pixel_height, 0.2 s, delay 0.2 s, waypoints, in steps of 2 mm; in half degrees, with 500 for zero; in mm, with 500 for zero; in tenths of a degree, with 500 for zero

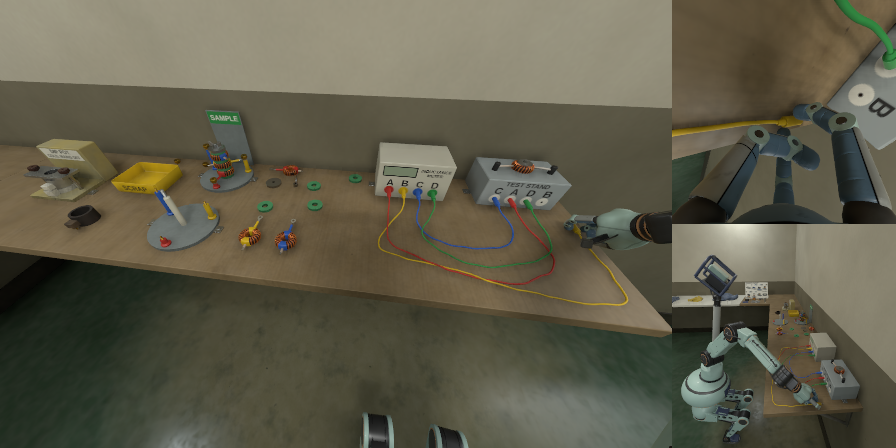R 670 451 424, 13 76 63, 14 -65 75, 31, tips 0 28 103, 18 10 147, -18 10 146. Base. Camera 1279, 0 70 71, 100 0 0

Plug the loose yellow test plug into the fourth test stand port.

R578231415500499501474t500500500i484491492m517491491 B500500500
